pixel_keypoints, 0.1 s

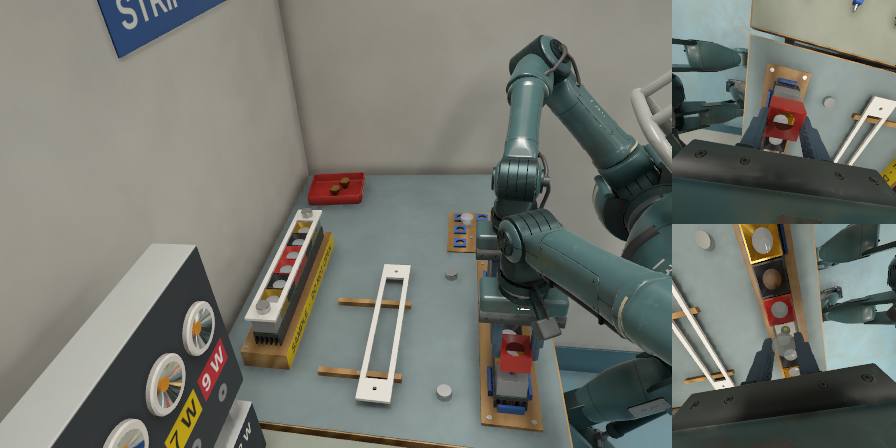R 293 105 838, 13 82 56, 97 2 -25, 28. L 266 186 733, 12 82 57, -97 -3 24, 42. Base. Camera 715, -12 -82 -56

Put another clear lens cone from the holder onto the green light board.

R675519495657603494683605496 L684595499659682498696686501 B500500500
